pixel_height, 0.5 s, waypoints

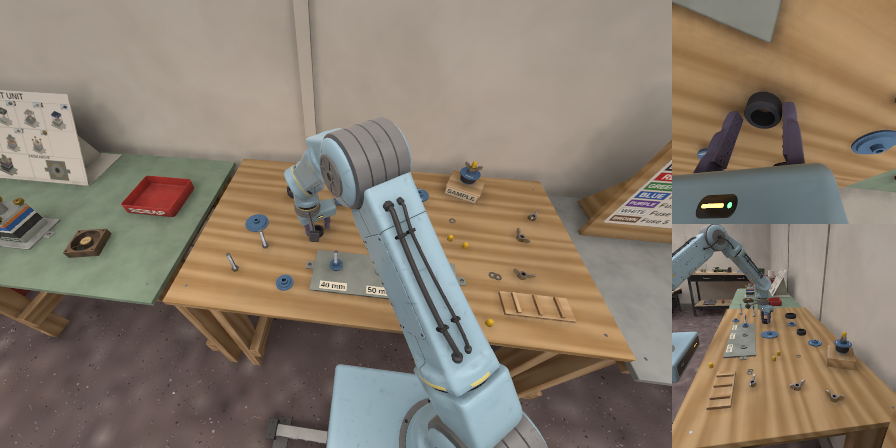R -76 629 518, -1 100 -1, -90 -1 -44, 50. Base. Camera 653, 0 76 66, 100 0 0

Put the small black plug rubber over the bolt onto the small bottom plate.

R310231016500500500500 B500500500
